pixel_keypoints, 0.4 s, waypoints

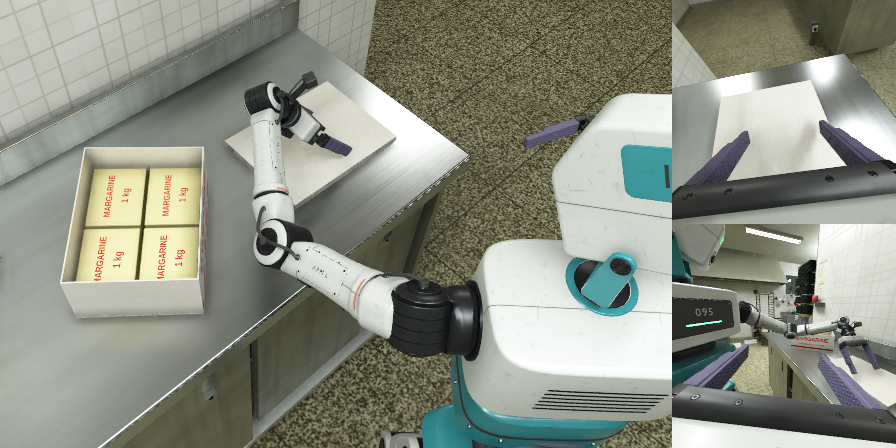R 404 -112 1240, -92 31 -24, -40 -68 62, 128. L -23 -209 1505, 45 11 89, 64 65 -41, 128. Camera 2042, 9 -59 -81

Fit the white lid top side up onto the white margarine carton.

R765382500 L462358509508405510467347508
